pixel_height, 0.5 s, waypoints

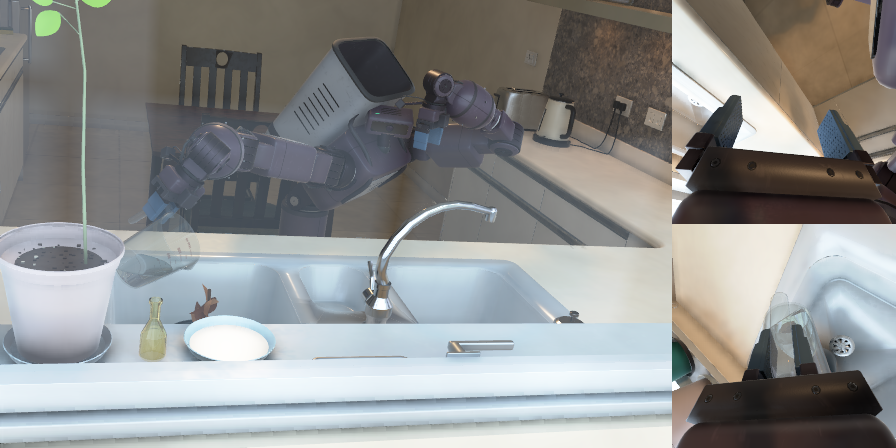R -299 585 1496, -57 82 -7, 51 43 74, 22. L 342 508 2147, 0 100 0, 50 0 87, 94. Camera 919, 5 35 94, 99 -14 0

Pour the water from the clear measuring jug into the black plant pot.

R155212334498500501478 L426141411
